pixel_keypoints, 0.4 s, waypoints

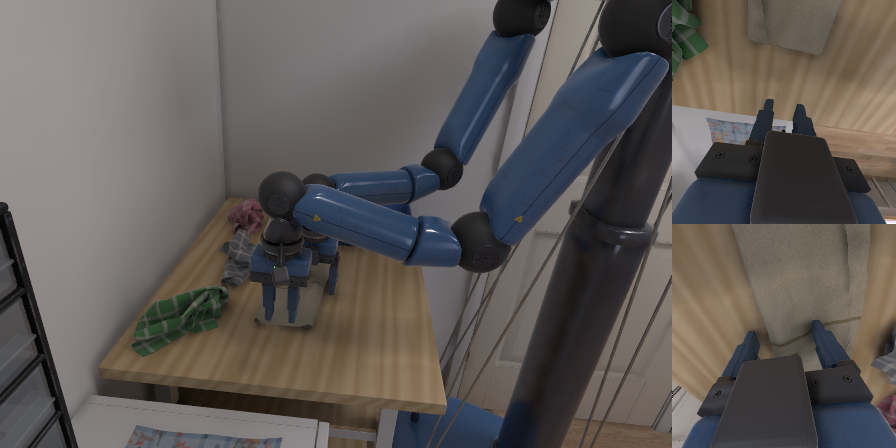R -51 136 989, -6 90 44, -99 -12 11, 77. L -97 155 783, -6 89 44, 99 10 -6, 30. Base. Camera 583, 6 -90 -44

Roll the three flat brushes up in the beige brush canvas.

R478523504 L445542499459632499431627499 B500500500
